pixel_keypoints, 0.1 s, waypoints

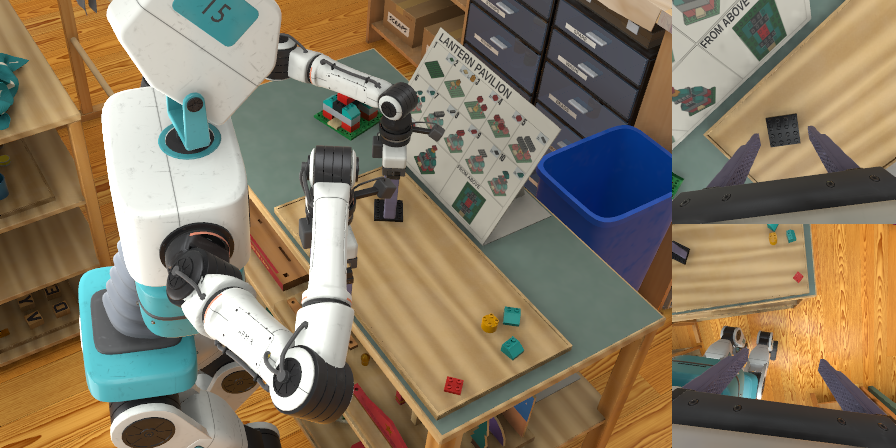R -12 107 1430, -3 71 70, 25 69 -68, 128. L 117 -58 1973, -2 71 70, -4 70 -71, 87. Base. Camera 2146, 3 -71 -70

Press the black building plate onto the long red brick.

R493520500 L556408509552492510552447507 B500500500
